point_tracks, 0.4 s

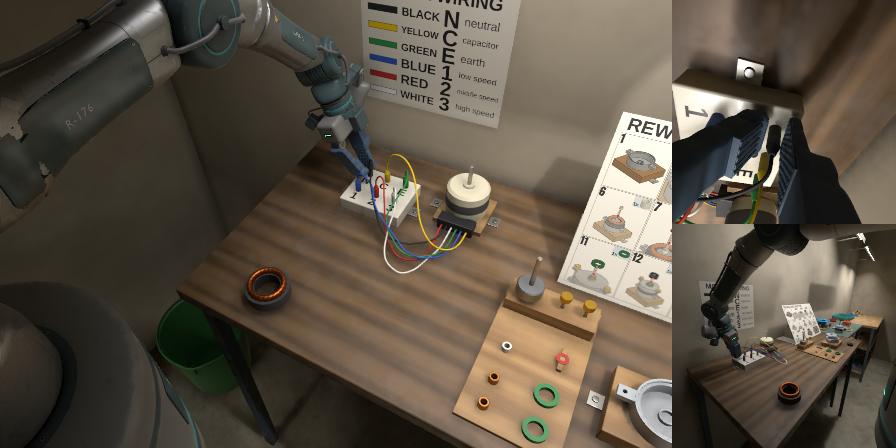R 65 -127 1064, 40 69 60, 51 -71 49, 15. Camera 1557, -8 -69 -72
0: (343.5, 117.8, 0.992)
1: (361.5, 169.1, 1.055)
2: (369.4, 158.3, 1.073)

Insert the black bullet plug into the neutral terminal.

0: (339.7, 83.9, 0.955)
1: (352.8, 146.3, 1.005)
2: (370.5, 124.5, 1.044)
